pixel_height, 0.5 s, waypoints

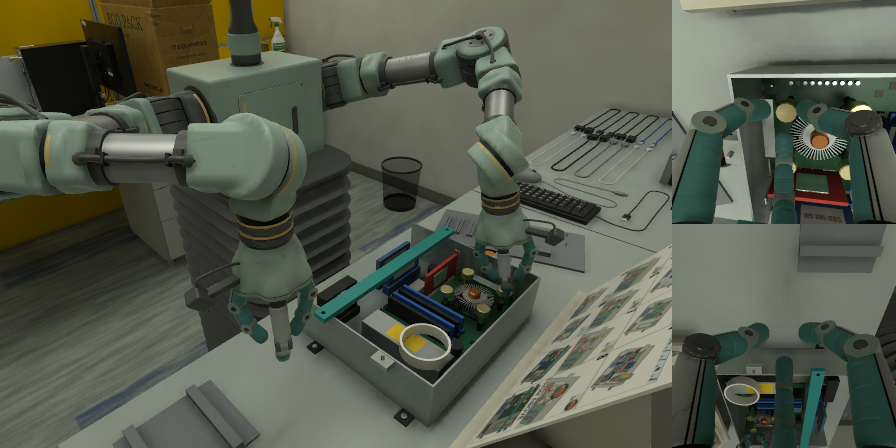R -80 400 400, 0 100 0, -26 0 97, 32, tips 0 -24 147, 21 12 147, -21 12 147. L 300 499 636, 22 98 -3, -30 4 -95, 28, tips 0 22 147, 19 -11 147, -19 -11 146. Base. Camera 587, -1 51 86, 100 2 0

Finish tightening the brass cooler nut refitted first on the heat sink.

R279335187500500500499t500500500i500500500m500500500 L502287064500500501499t500499500i500500500m500500500 B500500500
